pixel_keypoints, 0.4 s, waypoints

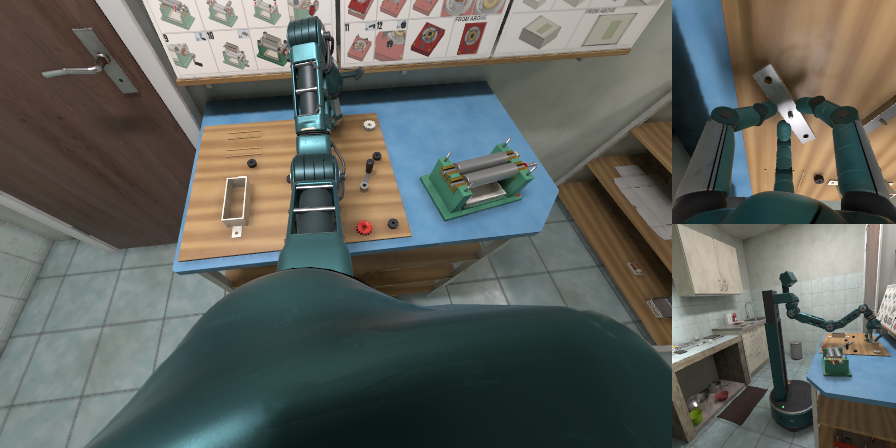R -31 -298 706, 1 48 88, -32 83 -45, 24, tips 0 -18 151, 22 13 154, -15 9 152. Base. Camera 534, 0 -47 -88

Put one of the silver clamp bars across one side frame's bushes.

R484225374489299391486309398t500504498i487493495m508495496 B500500500
